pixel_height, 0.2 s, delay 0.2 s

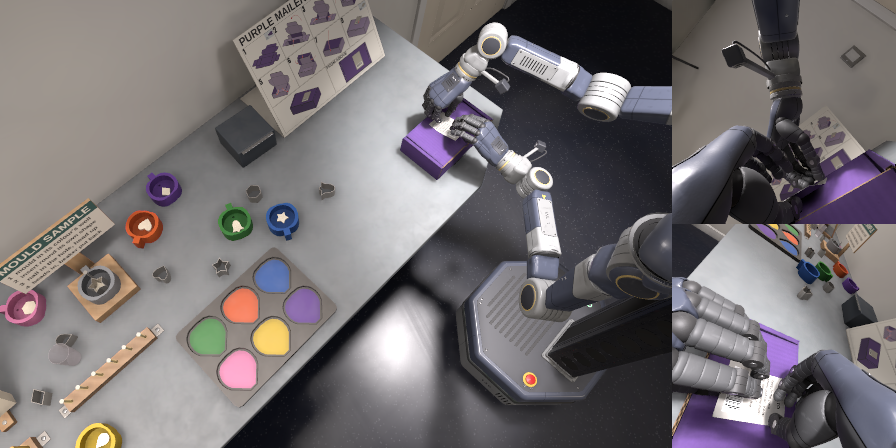R 296 1102 803, 9 99 5, -89 10 -45, 14, tips 15 32 124, 21 60 125, 4 61 125, -13 63 121, -28 64 109. L 336 1088 753, -67 47 58, 35 88 -30, 28, tips 15 -23 124, 21 -66 126, 4 -66 125, -13 -67 121, -27 -69 109. Base. Camera 1183, 0 92 40, 100 -1 0

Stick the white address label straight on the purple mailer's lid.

R442115075500500499505t500500500i499508502m499503501r500500500l500500500 L469134098497502498496t500496500i500500500m500501500r500500500l500500500 B500500500
